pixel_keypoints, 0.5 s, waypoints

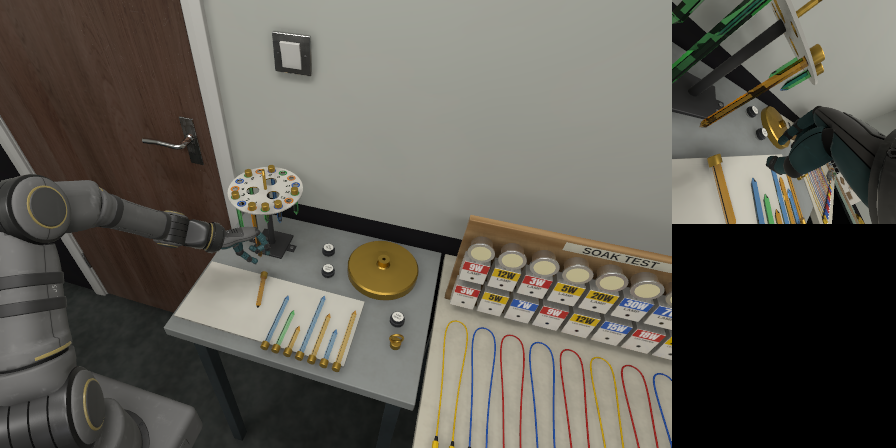R -177 75 975, 39 69 61, 83 -55 9, 11, tips 13 23 104, 13 57 105, 5 36 62. Base. Camera 847, 1 -72 -69

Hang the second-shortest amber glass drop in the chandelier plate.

R419506534420558542431559539t500500500i500499500m500499499 B500500500
